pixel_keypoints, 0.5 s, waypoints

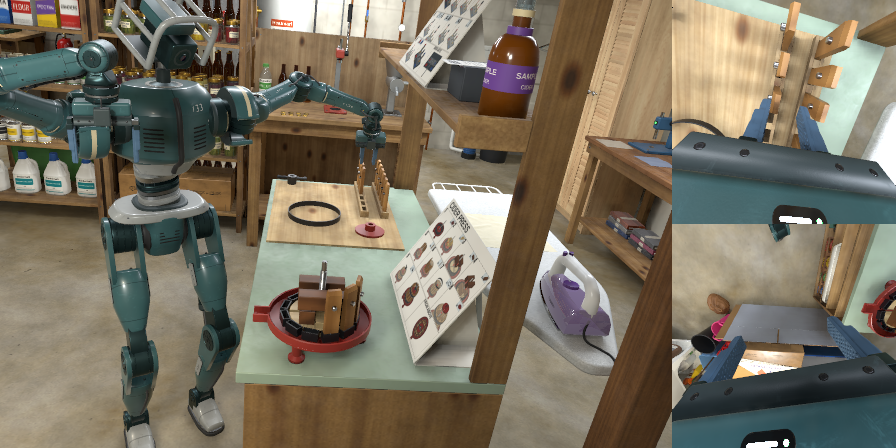R -495 -146 1169, -10 91 41, 94 -5 34, 110. L 123 -247 2124, -9 78 62, 100 6 7, 36. Base. Camera 798, 9 -91 -41

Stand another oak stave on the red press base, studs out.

R267314501 L532367501 B500500500
